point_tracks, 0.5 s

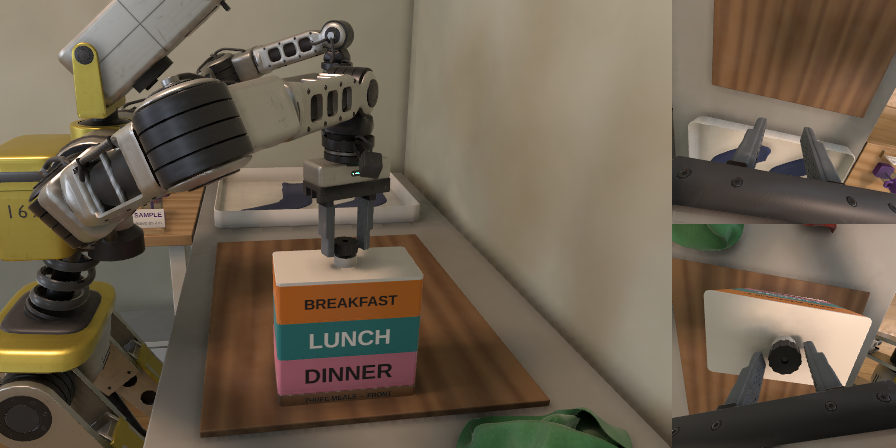R 14 27 808, -2 94 33, -86 16 -49, 47. L 0 -212 1319, -1 94 33, -99 4 -15, 42. Base. Camera 1310, 2 -94 -34
0: (346.7, 158.2, 0.767)
1: (364.7, 238.2, 0.824)
2: (323.9, 246.7, 0.791)
10: (335.7, 76.1, 1.280)
11: (321.5, 130.3, 1.315)
12: (348.4, 129.9, 1.324)
base: (0.000, 0.000, 0.000)

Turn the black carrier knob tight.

0: (346.6, 158.2, 0.767)
1: (343.0, 233.8, 0.839)
2: (346.4, 251.5, 0.776)
10: (335.6, 76.3, 1.280)
11: (321.3, 130.5, 1.315)
12: (348.3, 130.2, 1.324)
